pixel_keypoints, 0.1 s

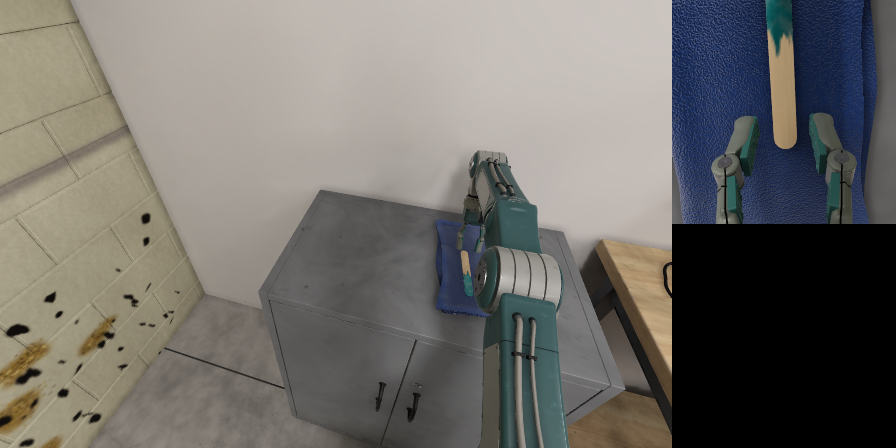R 335 57 765, -10 95 28, -97 -15 17, 32. Base. Camera 612, 0 -76 -65

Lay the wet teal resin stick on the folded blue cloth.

R650456440651533444625527447 B500500500
